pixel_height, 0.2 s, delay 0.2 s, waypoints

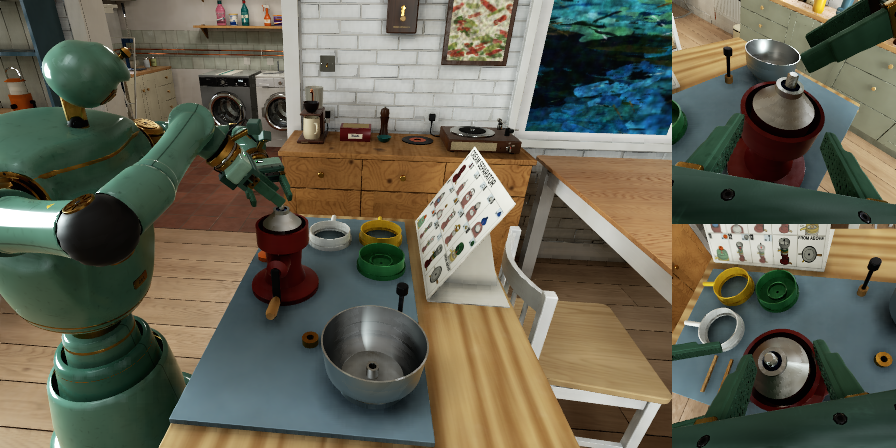R -127 327 781, 65 72 25, 33 2 -94, 58. L -152 378 878, 39 38 -84, -91 0 -42, 78. Base. Camera 593, 0 45 89, 100 -1 0

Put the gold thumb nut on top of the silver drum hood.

R289223235497515528500 L278206214484500493500 B500500500
